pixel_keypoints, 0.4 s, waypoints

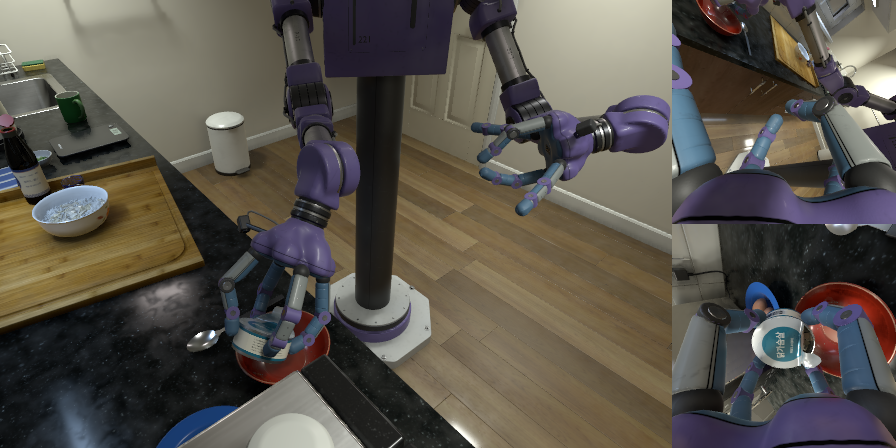R -109 166 679, -36 93 -7, 86 36 36, 77, tips 0 -47 179, 46 -1 179, -1 50 179, -50 1 179. L 289 -113 854, -95 24 19, -30 -73 -61, 13, tips 0 16 179, 146 0 157, 0 -16 179, -143 0 160. Camera 644, -2 -81 -58

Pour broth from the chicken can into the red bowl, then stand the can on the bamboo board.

R457551505403649504452673496t500528488i461501482m501459482r541499482 L715385500649398498650422502t500500500i499500501m500499501r497500497
